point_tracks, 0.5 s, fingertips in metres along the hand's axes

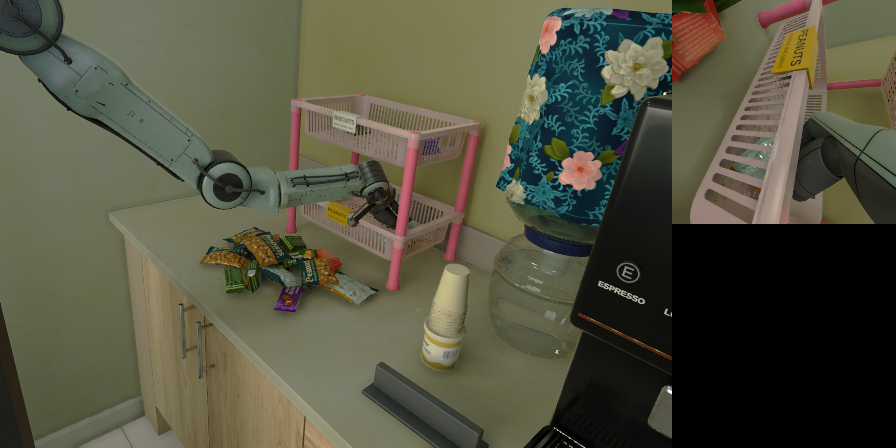R 171 17 1313, 62 65 45, -29 -34 89, 0, tips 19 42 148, 22 70 150, 8 52 82, -13 49 73. Base. Camera 632, 8 -91 -40
0: (371.8, 199.8, 1.259)
1: (398.8, 230.4, 1.304)
2: (395.8, 227.8, 1.322)
3 thumb: (0.019, 0.042, 0.148)
4 index: (0.022, 0.070, 0.150)
5 middle: (0.008, 0.052, 0.082)
6 ring: (-0.013, 0.049, 0.073)
base: (0.000, 0.000, 0.000)

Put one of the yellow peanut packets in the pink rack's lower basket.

0: (371.9, 200.5, 1.259)
1: (401.4, 233.3, 1.289)
2: (393.5, 226.3, 1.336)
3 thumb: (0.019, 0.013, 0.150)
4 index: (0.019, 0.098, 0.152)
5 middle: (0.008, 0.051, 0.087)
6 ring: (-0.013, 0.048, 0.078)
